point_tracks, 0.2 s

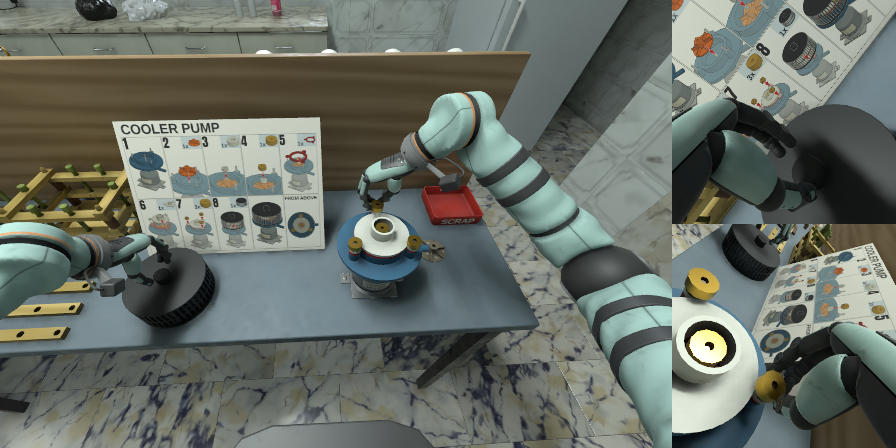R 80 -39 531, -1 65 76, -98 -16 12, 4, tips 3 33 101, 22 53 105, 5 47 103. L -344 86 519, 0 65 76, -12 75 -65, 36, tips 13 -15 105, 20 -63 106, 5 -63 105. Base. Head -2 41. Camera 551, 1 -65 -76
0: (385.0, 150.3, 0.439)
1: (382.1, 203.7, 0.529)
2: (369.5, 201.8, 0.532)
3: (0.003, 0.033, 0.101)
4: (0.022, 0.053, 0.105)
5: (0.005, 0.047, 0.103)
10: (116.9, 228.0, 0.428)
11: (146.6, 281.3, 0.500)
12: (162.8, 256.2, 0.537)
13: (0.013, -0.015, 0.105)
14: (0.020, -0.063, 0.106)
15: (0.005, -0.063, 0.105)
base: (0.000, 0.000, 0.000)
head: (-0.041, 0.717)

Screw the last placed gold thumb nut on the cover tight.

0: (385.6, 150.7, 0.436)
1: (381.1, 204.5, 0.525)
2: (370.8, 202.6, 0.528)
3: (0.013, 0.035, 0.101)
4: (0.020, 0.048, 0.104)
5: (0.005, 0.048, 0.103)
10: (116.3, 228.6, 0.426)
11: (146.2, 281.9, 0.499)
12: (162.5, 256.6, 0.535)
15: (0.005, -0.064, 0.105)
